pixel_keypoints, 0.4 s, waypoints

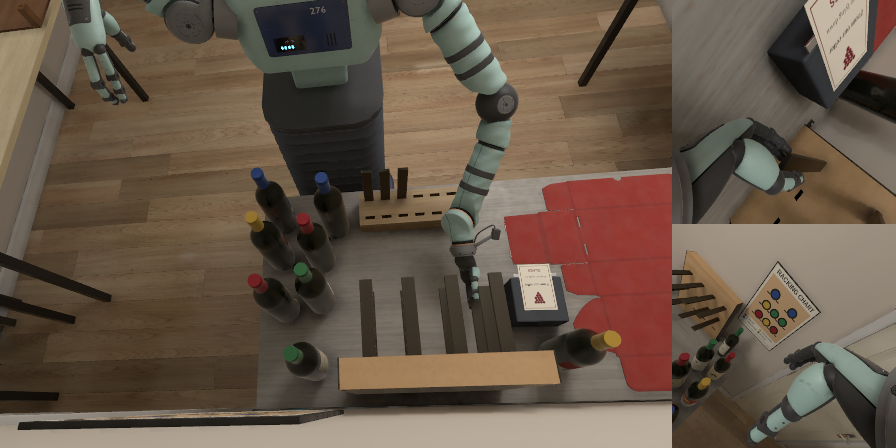R -318 -230 636, 12 39 91, 2 92 -39, 81, tips 13 -10 103, 18 89 104, 3 90 105. L 337 186 1015, -4 79 -62, -23 -61 -76, 25, tips 13 -21 105, 17 -59 105, 4 -59 105. Base. Camera 1140, -12 -39 -91

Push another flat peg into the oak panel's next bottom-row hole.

R235166500296232500284309500 L621469462624537500622541515t500501500m500500500 B500500500
